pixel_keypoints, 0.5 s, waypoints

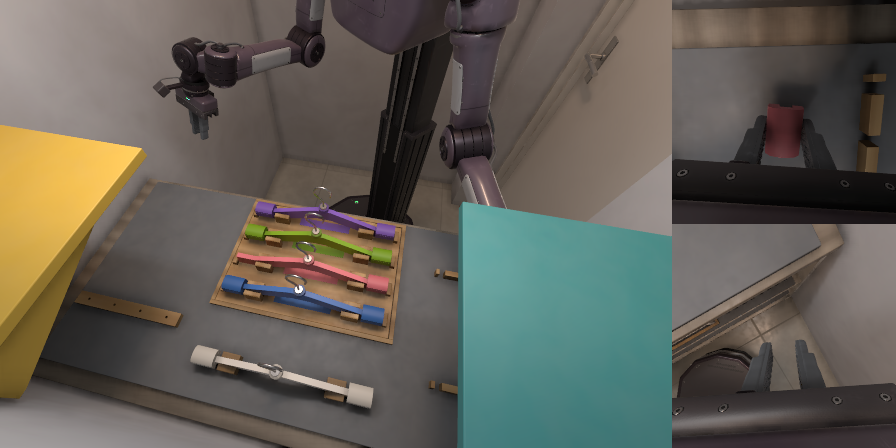R -391 -265 874, -23 65 72, -79 -55 25, 24. L 369 263 642, 20 58 79, -33 80 -50, 35. Base. Camera 1595, -1 -54 -84

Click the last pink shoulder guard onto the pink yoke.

R360302500370367500359356500 L588654426586697442589662435
